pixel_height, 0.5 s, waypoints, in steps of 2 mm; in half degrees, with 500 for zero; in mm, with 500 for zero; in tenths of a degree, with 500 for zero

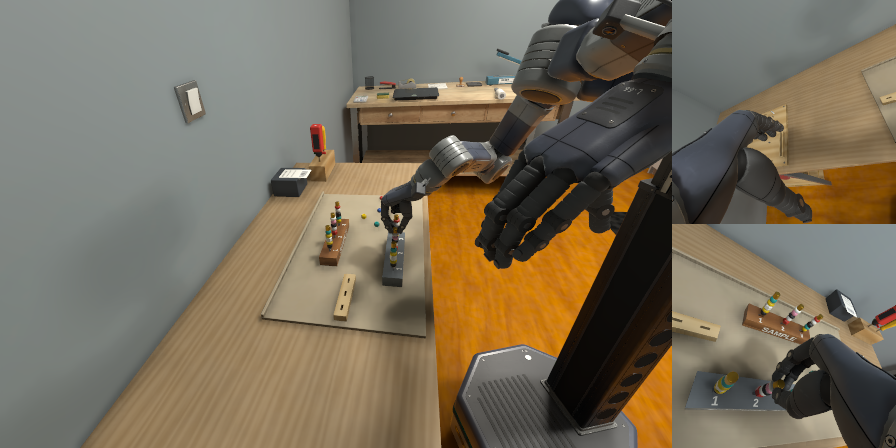R 117 481 697, 0 100 0, -83 0 56, 3, tips 15 37 124, 24 56 125, 6 53 124, -10 41 57, -22 41 52. L 189 195 260, 0 100 0, 99 0 15, 96, tips 15 12 123, 21 -106 124, 4 -106 125, -13 -107 122, -28 -104 102. Base. Camera 1402, -4 55 84, 100 8 0

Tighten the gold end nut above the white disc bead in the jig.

R395227461500534500497t501511497i498493497m500496499r499501499l500501499 L544230603500500500500 B500500500
